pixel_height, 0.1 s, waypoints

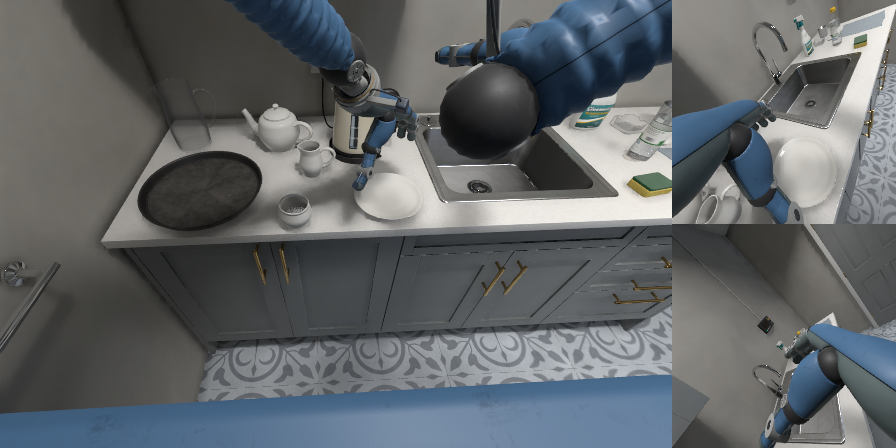R 274 179 541, -2 25 97, 100 0 2, 154, tips 26 -17 196, 37 167 199, 7 168 200, -22 168 194. L 124 461 634, 4 100 -3, -57 0 -82, 154, tips 27 52 172, 37 -200 172, 7 -201 173, -22 -202 167. Camera 602, 0 73 68, 100 0 0

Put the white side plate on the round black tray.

R503054423500500500500 L393174094504506505500t500500500
